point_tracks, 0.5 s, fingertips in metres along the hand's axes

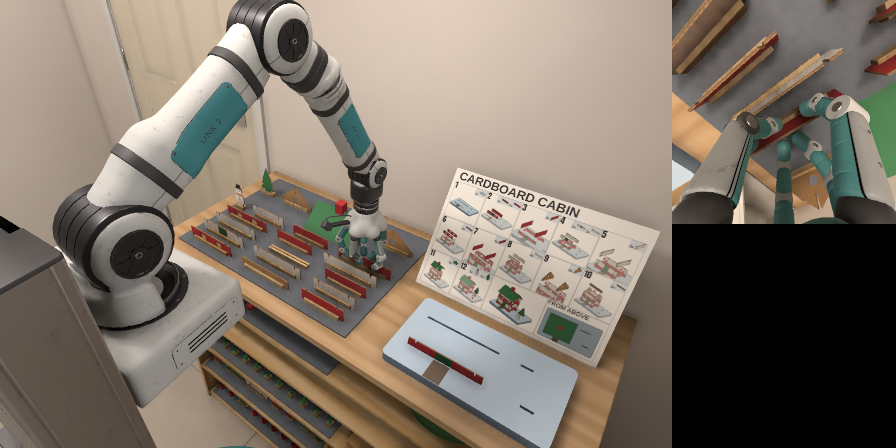R 72 82 1126, 1 81 59, 61 -47 64, 20, tips 0 -17 146, 41 -13 147, 11 15 147, -11 15 147, -41 -13 147. Base. Camera 1577, -1 -81 -59
0: (364.6, 217.0, 1.055)
1: (358.6, 259.2, 1.113)
2: (367.4, 251.2, 1.138)
3 thumb: (0.000, -0.017, 0.146)
4 index: (0.041, -0.013, 0.147)
5 middle: (0.011, 0.015, 0.147)
6 ring: (-0.011, 0.015, 0.147)
7 little: (-0.041, -0.013, 0.147)
base: (0.000, 0.000, 0.000)

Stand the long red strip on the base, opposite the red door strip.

0: (364.6, 219.2, 1.059)
1: (360.1, 259.7, 1.121)
2: (365.9, 254.4, 1.138)
3 thumb: (0.000, -0.008, 0.145)
4 index: (0.040, -0.013, 0.147)
5 middle: (0.006, 0.009, 0.146)
6 ring: (-0.006, 0.009, 0.146)
7 little: (-0.040, -0.013, 0.147)
